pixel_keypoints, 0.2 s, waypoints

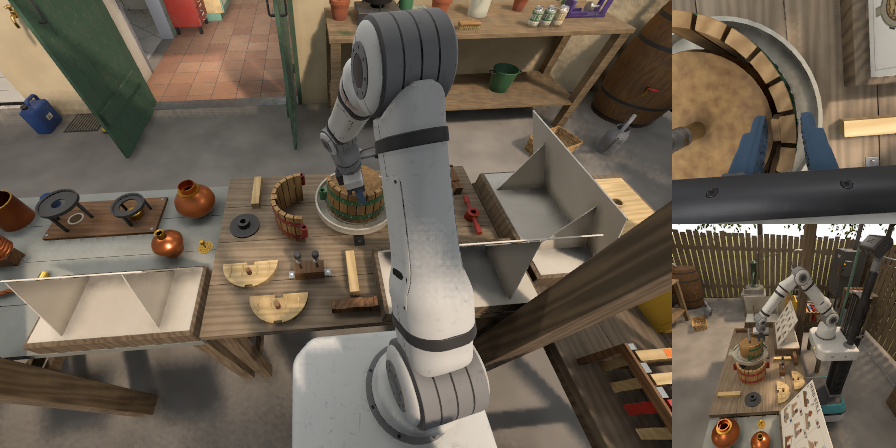R 75 -85 855, 31 55 78, 8 80 -59, 29. Base. Head -5 53. Camera 819, 0 -60 -80

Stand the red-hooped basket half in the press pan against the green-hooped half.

R510401468520436472522455471 B501500500 E499500
